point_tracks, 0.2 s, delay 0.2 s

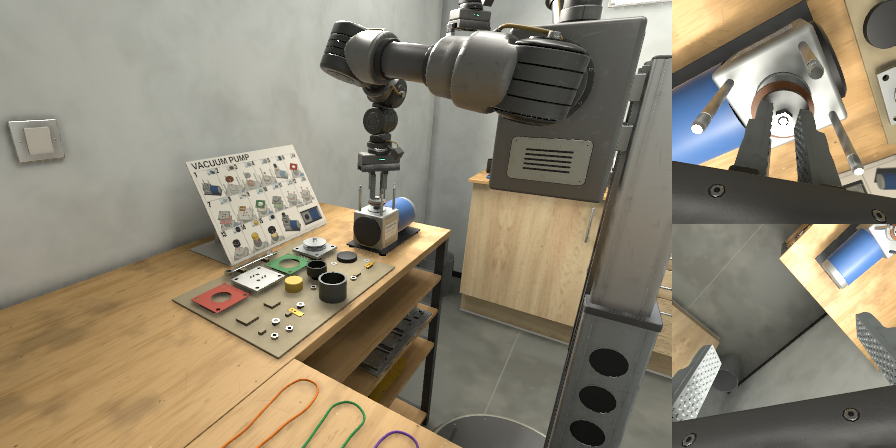R 376 -482 1080, -1 94 34, -91 13 -39, 110. L 120 -85 1078, 0 94 34, -97 8 -24, 19. Base. Camera 444, 0 -94 -34
0: (469.8, 10.1, 1.040)
1: (481.6, 57.8, 1.105)
2: (446.7, 56.1, 1.055)
10: (378.1, 152.1, 1.037)
11: (369.9, 194.2, 1.073)
12: (382.7, 193.3, 1.083)
base: (0.000, 0.000, 0.000)

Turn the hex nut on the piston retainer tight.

10: (378.1, 152.2, 1.038)
11: (371.7, 194.1, 1.075)
12: (380.9, 193.5, 1.082)
